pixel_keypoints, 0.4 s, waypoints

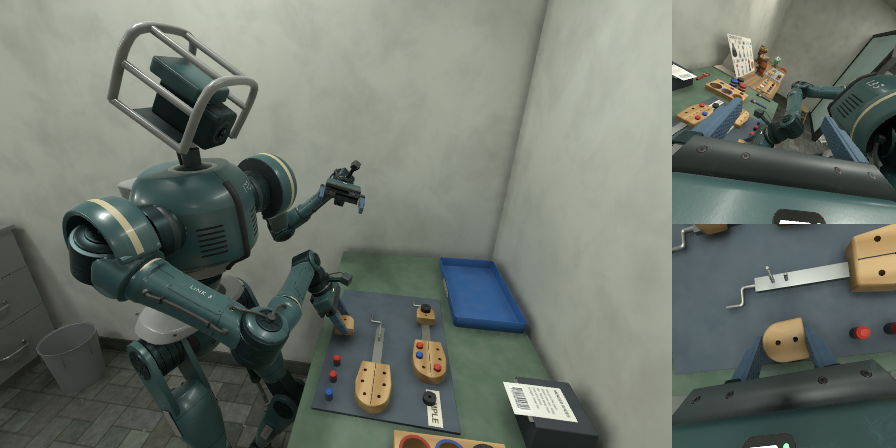R 24 275 923, 49 82 30, -12 40 -91, 55. L 15 -59 955, -6 47 -88, -96 -26 -8, 110. Base. Camera 678, 0 -92 -40

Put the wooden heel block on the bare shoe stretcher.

R505572469528612464525635472 B500500500
